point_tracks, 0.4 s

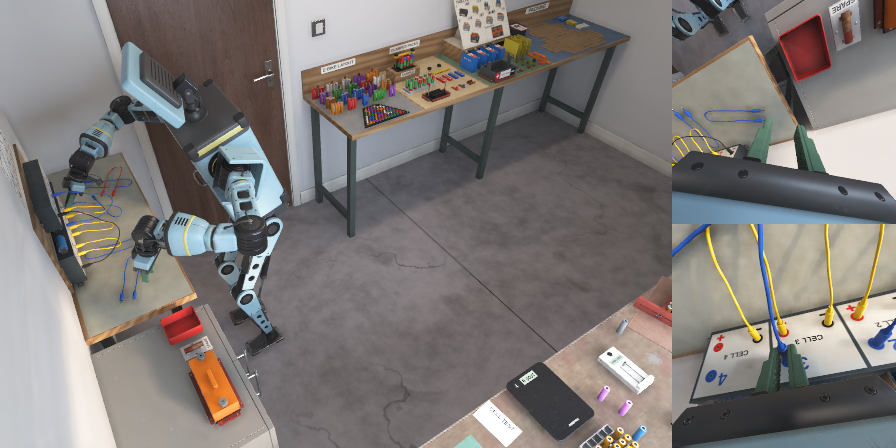R -1122 -88 2071, -47 81 36, 52 58 -63, 11. L -611 164 1605, -24 69 68, -11 68 -73, 30. Base. Camera 1432, -2 -73 -68
0: (75.8, 178.1, 2.029)
1: (67.1, 200.1, 2.081)
2: (68.5, 204.2, 2.062)
10: (146.5, 249.2, 1.524)
11: (144.2, 279.2, 1.587)
12: (150.1, 267.6, 1.624)
base: (0.000, 0.000, 0.000)

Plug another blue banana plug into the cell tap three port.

0: (71.7, 179.3, 2.022)
1: (63.2, 202.0, 2.071)
2: (64.0, 204.7, 2.058)
10: (146.5, 249.0, 1.523)
11: (144.1, 279.0, 1.587)
12: (150.1, 267.4, 1.623)
